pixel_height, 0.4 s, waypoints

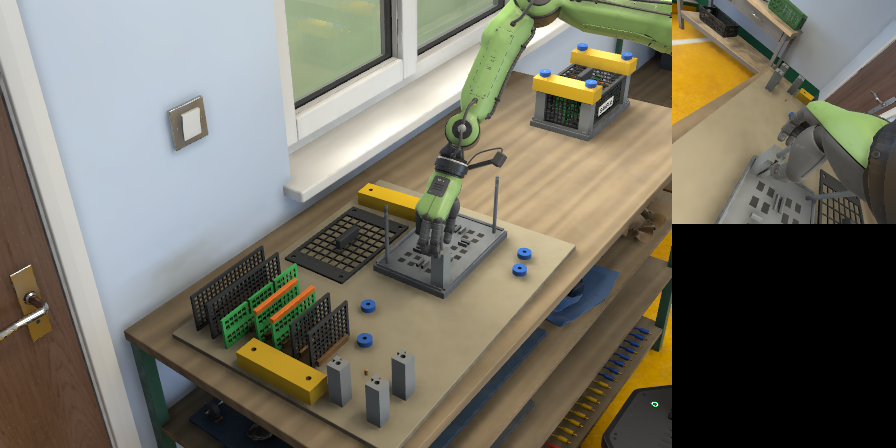R 151 910 1285, 0 100 -1, -59 -1 -80, 38, tips 15 20 125, 24 73 126, 6 73 125, -10 40 66. Base. Camera 1037, -3 55 83, 100 6 0

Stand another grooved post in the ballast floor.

R441212199500500500501t500499500i500500500m500500500r500500500 B500500500
